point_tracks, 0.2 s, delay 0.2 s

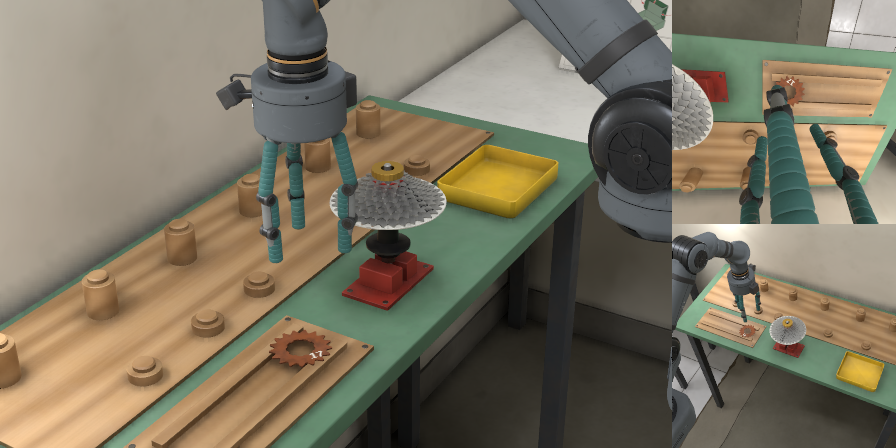R -34 14 1273, 3 88 48, 23 46 -86, 75. Base. Camera 775, -3 -88 -48
0: (300.4, 139.4, 1.215)
1: (296.9, 216.4, 1.314)
2: (313.9, 256.1, 1.233)
base: (0.000, 0.000, 0.000)

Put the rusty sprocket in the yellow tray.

0: (293.9, 216.2, 1.244)
1: (283.3, 286.4, 1.343)
2: (315.1, 329.3, 1.260)
